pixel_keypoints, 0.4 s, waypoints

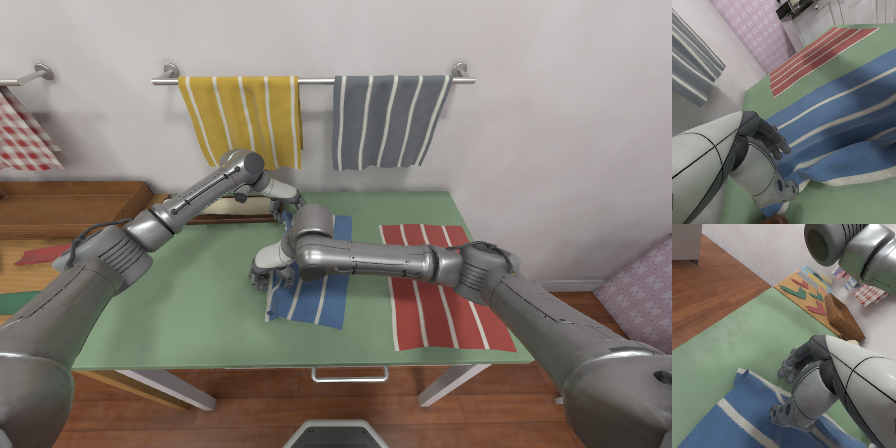R -154 156 646, 0 69 72, -100 -3 3, 41, tips 14 22 134, 25 80 135, 7 80 135, -12 80 131. L -148 -15 810, 0 69 72, -99 10 -10, 40, tips 14 -23 134, 25 -79 135, 7 -79 135, -11 -80 131. Base. Head 0 46. Camera 1426, 0 -69 -72

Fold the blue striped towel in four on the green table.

R441544489463587490436586490t499494500i500506500m500506500r500506500 L458444495451490494474487495t499507500i500494500m500493500r500493500
